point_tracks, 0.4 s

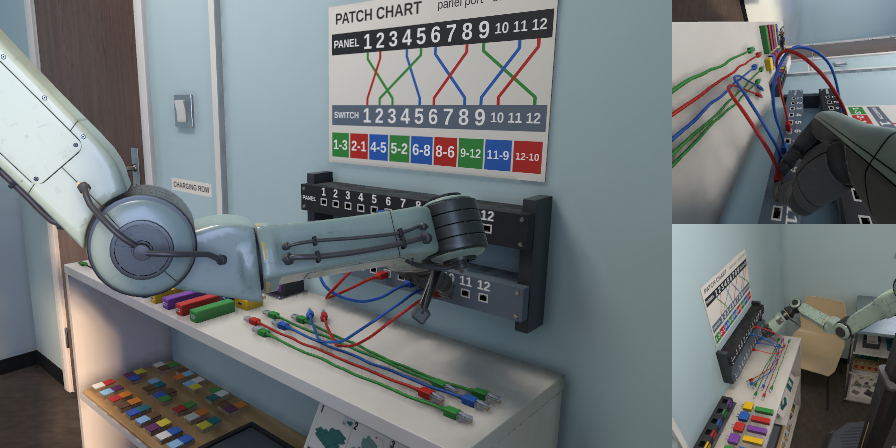R 161 103 919, 51 51 70, -66 -30 69, 1, tips 18 41 148, 22 69 149, 9 54 75, -13 51 67. Base. Camera 411, 0 -98 -20
0: (404.1, 251.6, 0.835)
1: (441.3, 290.0, 0.911)
2: (430.9, 285.0, 0.926)
3: (0.018, 0.041, 0.148)
4: (0.022, 0.069, 0.149)
5: (0.009, 0.054, 0.075)
6: (-0.013, 0.051, 0.067)
base: (0.000, 0.000, 0.000)

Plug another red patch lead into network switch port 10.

0: (405.1, 251.8, 0.837)
1: (441.9, 290.0, 0.913)
2: (432.1, 285.3, 0.927)
3: (0.018, 0.053, 0.145)
4: (0.023, 0.058, 0.146)
6: (-0.014, 0.051, 0.067)
